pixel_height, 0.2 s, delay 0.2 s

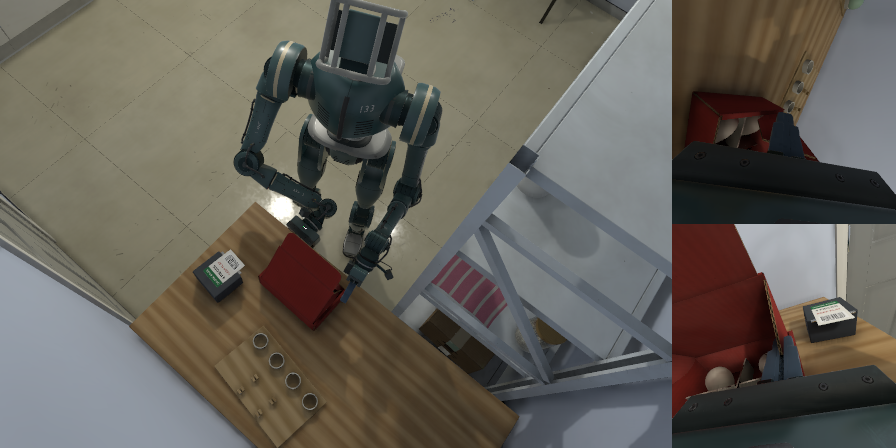R -64 1548 535, -68 14 -72, -72 4 69, 2. L 136 1520 381, -42 59 -69, -27 -81 -52, 0. Base. Camera 1671, 7 92 38, 100 -7 0

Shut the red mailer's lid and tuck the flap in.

R282253119502500499501 L344301242499508498547 B500500500
